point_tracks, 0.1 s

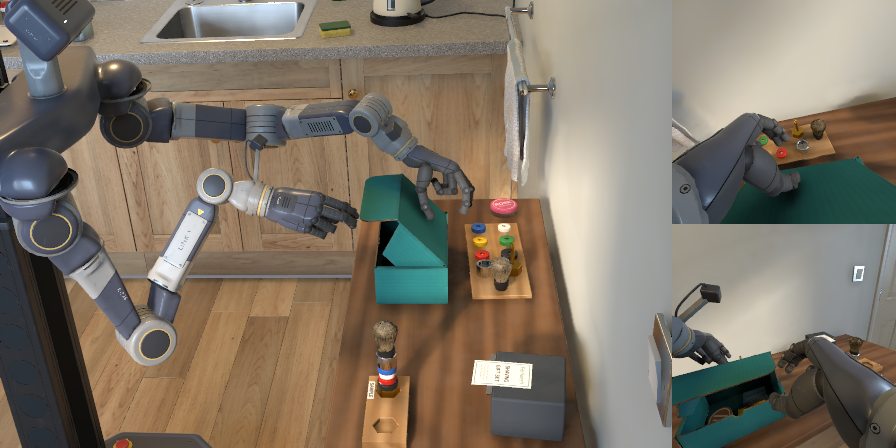R 11 -9 1706, 74 35 57, 61 1 -80, 40, tips 15 19 124, 24 74 125, 6 74 126, -10 41 64, -22 38 59. L 214 -26 1795, 17 98 9, -99 17 -3, 49, tips 15 -15 124, 23 -79 126, 7 -80 125, -10 -40 66, -22 -39 60. Base. Camera 1000, -7 -87 -49
0: (290.8, 194.5, 1.638)
1: (331.2, 218.0, 1.730)
2: (351.1, 218.2, 1.682)
3: (0.015, 0.019, 0.124)
4: (0.024, 0.074, 0.125)
5: (0.006, 0.074, 0.126)
6: (-0.010, 0.041, 0.064)
7: (-0.022, 0.038, 0.059)
10: (435.6, 148.4, 1.785)
11: (427.9, 212.6, 1.794)
12: (462.8, 206.5, 1.796)
13: (0.015, -0.015, 0.124)
14: (0.023, -0.079, 0.126)
15: (0.007, -0.080, 0.125)
16: (-0.010, -0.040, 0.066)
17: (-0.022, -0.039, 0.060)
base: (0.000, 0.000, 0.000)

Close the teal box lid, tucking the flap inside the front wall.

0: (293.6, 186.7, 1.639)
1: (330.6, 216.5, 1.731)
2: (352.3, 212.8, 1.686)
4: (0.024, 0.075, 0.125)
6: (-0.010, 0.041, 0.066)
7: (-0.022, 0.039, 0.060)
10: (435.6, 148.7, 1.785)
11: (426.9, 213.0, 1.795)
12: (463.7, 206.6, 1.797)
13: (0.013, -0.011, 0.124)
17: (-0.021, -0.039, 0.059)
